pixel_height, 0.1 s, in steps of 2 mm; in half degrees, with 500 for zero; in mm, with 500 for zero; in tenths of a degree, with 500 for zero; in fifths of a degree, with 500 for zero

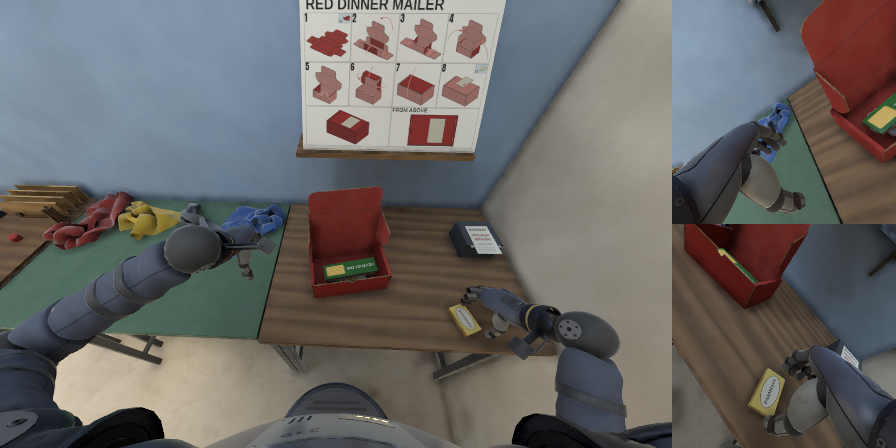R 368 598 203, 0 100 0, -33 0 95, 69, tips 15 4 124, 21 88 125, 4 88 125, -13 89 121, -28 91 109. L -207 477 303, 0 100 0, 5 0 -100, 73, tips 15 -3 125, 21 -91 126, 4 -90 125, -12 -91 122, -28 -91 109. Base. Head 1 49. Camera 1544, 0 75 66, 100 0 0

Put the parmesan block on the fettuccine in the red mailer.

R476316473500500500504t500496500i500505500m500504500r500505500l500504498 L252258534500500500499t500500500r500500500l500499499 B500500500 E499500
